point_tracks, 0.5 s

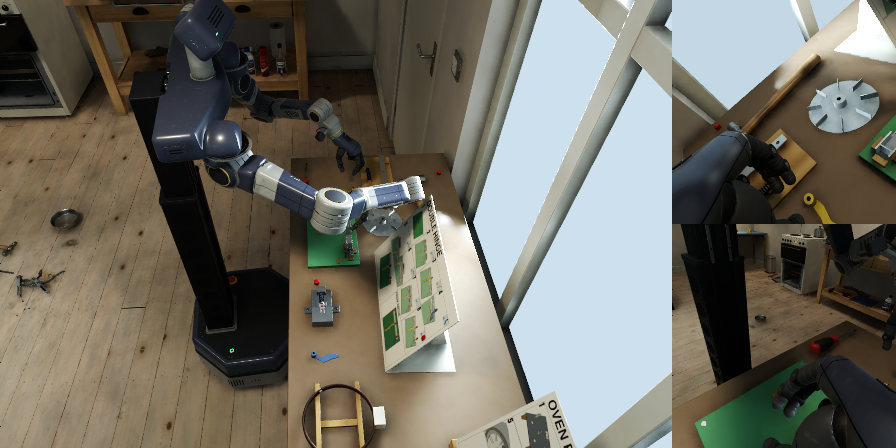R 42 -5 1490, -46 78 42, -59 -62 51, 27, tips 16 25 124, 24 67 125, 7 67 125, -10 40 66, -22 39 59. L 45 -195 1718, -4 77 64, -97 -17 15, 27, tips 15 -26 124, 24 -68 125, 6 -68 125, -10 -41 66, -22 -40 60. Base. Camera 2077, 0 -68 -74
0: (367.0, 190.5, 1.439)
1: (352.9, 226.3, 1.478)
2: (343.8, 216.9, 1.502)
3: (0.016, 0.025, 0.124)
4: (0.024, 0.067, 0.125)
5: (0.007, 0.067, 0.125)
6: (-0.010, 0.040, 0.066)
7: (-0.022, 0.039, 0.059)
10: (349.4, 139.7, 1.641)
11: (341.1, 167.9, 1.722)
12: (354.0, 169.9, 1.714)
13: (0.015, -0.026, 0.124)
14: (0.024, -0.068, 0.125)
15: (0.006, -0.068, 0.125)
16: (-0.010, -0.041, 0.066)
17: (-0.022, -0.040, 0.060)
base: (0.000, 0.000, 0.000)

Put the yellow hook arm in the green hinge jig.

0: (373.6, 201.4, 1.398)
1: (351.0, 232.7, 1.445)
2: (346.8, 221.3, 1.474)
3: (0.015, 0.026, 0.124)
7: (-0.021, 0.039, 0.059)
10: (349.0, 143.4, 1.649)
11: (340.9, 171.5, 1.729)
12: (353.7, 173.6, 1.721)
13: (0.015, -0.025, 0.123)
17: (-0.021, -0.040, 0.060)
